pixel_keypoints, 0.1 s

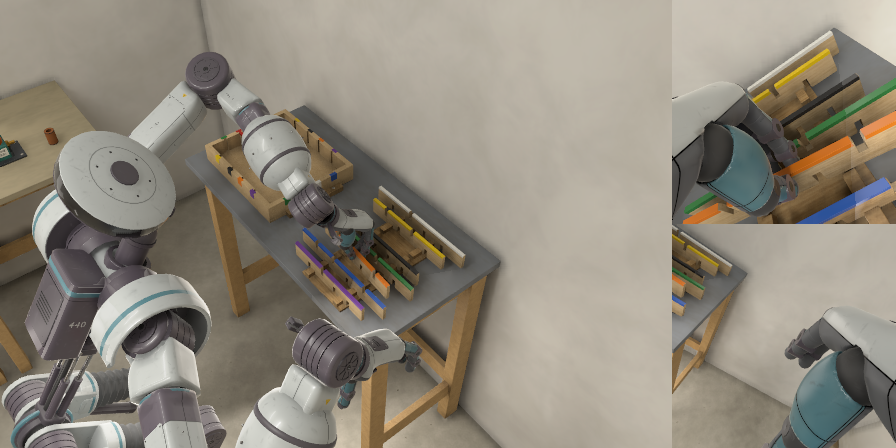R 73 288 1209, 2 70 72, 81 -43 40, 119, tips 21 -14 152, 30 130 154, 6 130 155. L 53 73 1720, 3 70 72, -80 44 -40, 3, tips 22 -46 153, 36 -68 155, 10 -70 154. Base. Camera 1366, -2 -70 -72

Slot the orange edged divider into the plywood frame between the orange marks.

R539675500t500500500i500500500 L515468491513519492517516490t504469487i495517493m498514493 B500500500
